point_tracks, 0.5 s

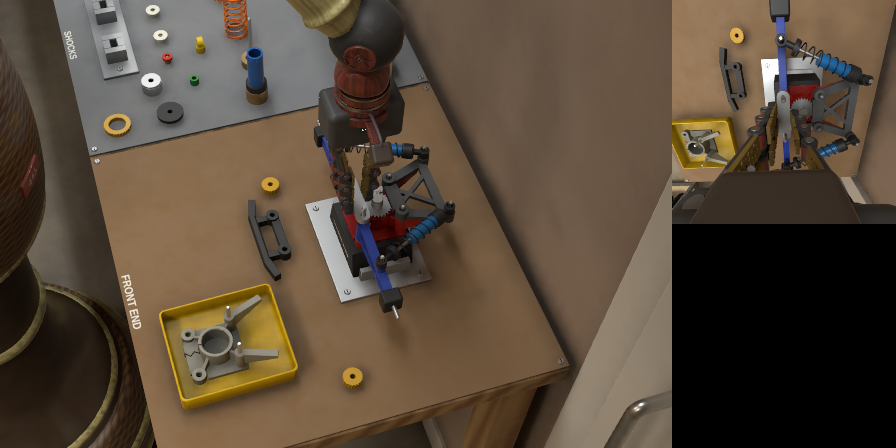R 26 -44 1336, -2 58 82, 95 -23 19, 17. Camera 1191, 2 -58 -82
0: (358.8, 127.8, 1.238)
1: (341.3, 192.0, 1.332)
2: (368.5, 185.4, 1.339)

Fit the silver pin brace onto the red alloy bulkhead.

0: (357.9, 132.8, 1.245)
1: (343.1, 195.5, 1.340)
2: (364.7, 190.4, 1.346)
